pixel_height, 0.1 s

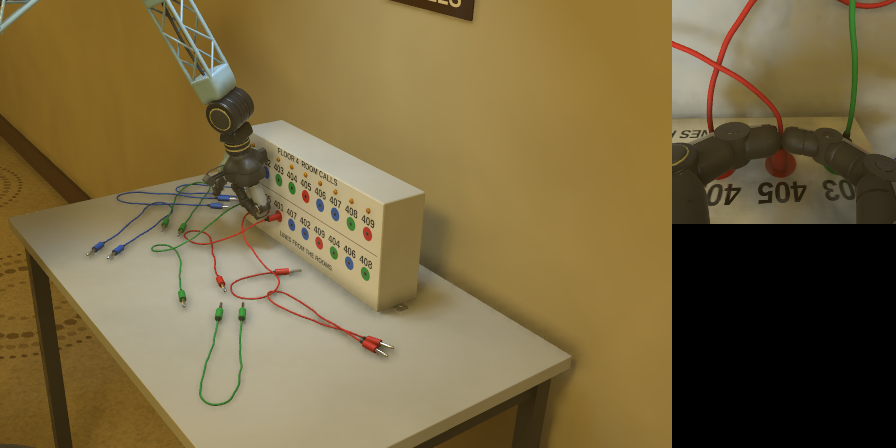R -176 818 1768, 15 97 19, -57 -7 82, 0, tips 0 -15 157, 30 125 156, 0 8 160, -30 125 156. Base. Camera 888, 1 43 90, 100 -3 0

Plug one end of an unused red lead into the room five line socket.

R251210072500499499500t500503499i500500500m500496498r500500500 B501500500
